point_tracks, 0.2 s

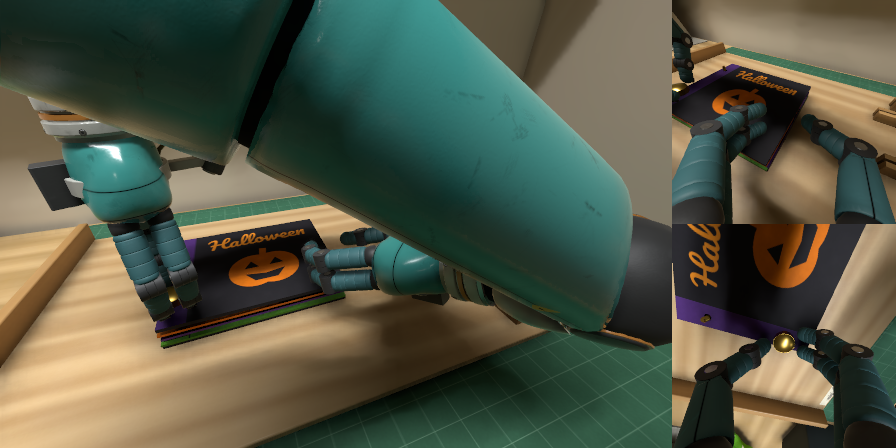R -166 62 270, 0 87 49, 66 37 -66, 28, tips 0 -23 145, 12 23 146, -12 22 146. L -1 28 330, -67 -1 74, 70 -35 62, 38, tips 0 28 146, 12 -27 147, -12 -27 147. Base. Head -19 30. Camera 245, 0 -87 -50
0: (118.8, 168.2, 0.211)
1: (160.6, 274.0, 0.286)
2: (173.1, 299.6, 0.255)
3: (0.000, -0.023, 0.145)
4: (0.012, 0.023, 0.146)
5: (-0.012, 0.022, 0.146)
10: (424.9, 256.6, 0.240)
11: (350.0, 237.4, 0.348)
12: (315.9, 256.7, 0.312)
13: (0.000, 0.028, 0.146)
14: (0.012, -0.027, 0.147)
15: (-0.012, -0.027, 0.147)
base: (0.000, 0.000, 0.000)
head: (-0.324, 0.525)

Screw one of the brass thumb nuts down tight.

0: (121.6, 171.2, 0.213)
1: (163.2, 277.2, 0.286)
2: (173.9, 298.9, 0.259)
3: (0.000, -0.019, 0.145)
4: (0.012, 0.019, 0.146)
5: (-0.012, 0.017, 0.146)
10: (424.6, 259.7, 0.241)
11: (350.5, 240.2, 0.349)
12: (316.5, 260.1, 0.313)
